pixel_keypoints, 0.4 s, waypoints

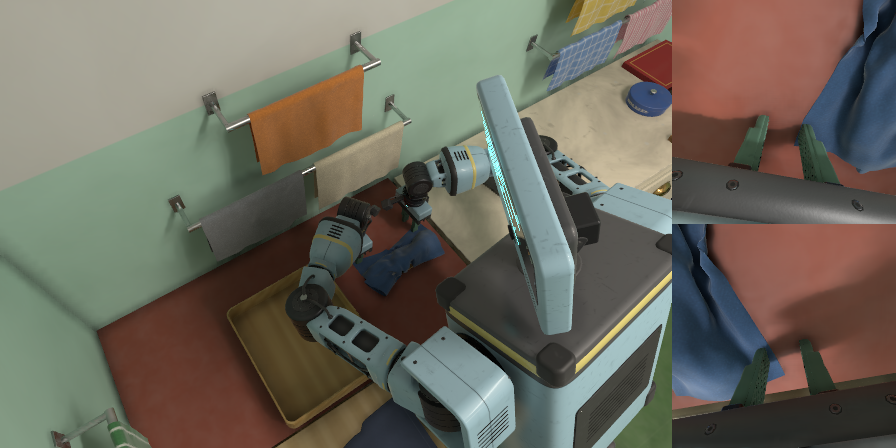R 224 -3 1445, 3 56 83, -54 -69 49, 34. L 54 88 1390, 4 56 82, 54 68 -49, 34. Base. Camera 1220, -3 -55 -83

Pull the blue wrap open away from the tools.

R576462502577505504568490500 L517511502521553503513536500 B500500500
